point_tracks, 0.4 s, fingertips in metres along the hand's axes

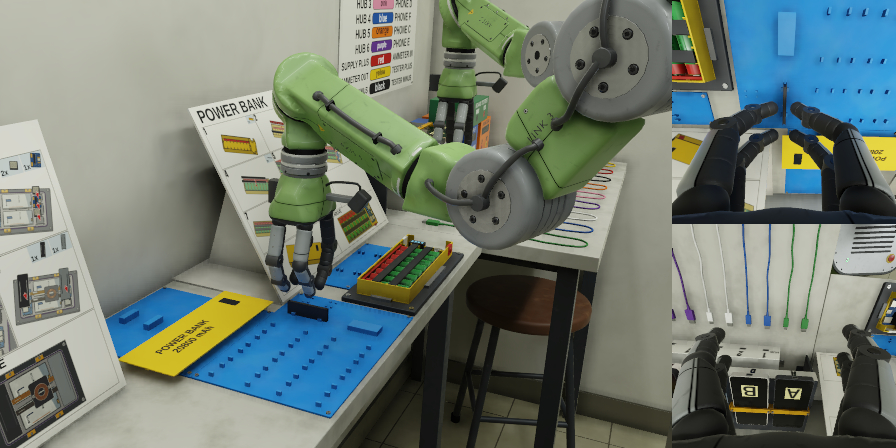R 225 -150 1359, -3 95 31, -32 29 -90, 126, tips 18 -74 147, 18 74 147, -18 74 147, -18 -75 146. L -45 76 945, -3 95 31, -42 27 -87, 13, tips 19 14 147, 18 -15 147, -18 -14 147, -18 14 147. Base. Camera 420, 3 -95 -31
0: (456.9, 82.2, 1.321)
1: (458.0, 138.3, 1.425)
2: (445.1, 152.8, 1.293)
3 thumb: (0.018, -0.074, 0.147)
4 index: (0.018, 0.074, 0.147)
5 middle: (-0.018, 0.074, 0.147)
6 ring: (-0.018, -0.075, 0.146)
10: (302.6, 193.5, 0.908)
11: (295.6, 283.9, 0.931)
12: (306.8, 275.5, 0.959)
13 thumb: (0.019, 0.014, 0.147)
14 index: (0.018, -0.015, 0.147)
15 middle: (-0.018, -0.014, 0.147)
16 ring: (-0.018, 0.014, 0.147)
base: (0.000, 0.000, 0.000)

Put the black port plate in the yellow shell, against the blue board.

0: (456.9, 82.4, 1.321)
1: (458.0, 138.4, 1.425)
2: (445.1, 153.0, 1.293)
6 ring: (-0.018, -0.074, 0.146)
10: (308.5, 213.2, 0.911)
11: (301.4, 302.9, 0.934)
12: (312.4, 293.9, 0.963)
16 ring: (-0.018, 0.015, 0.147)
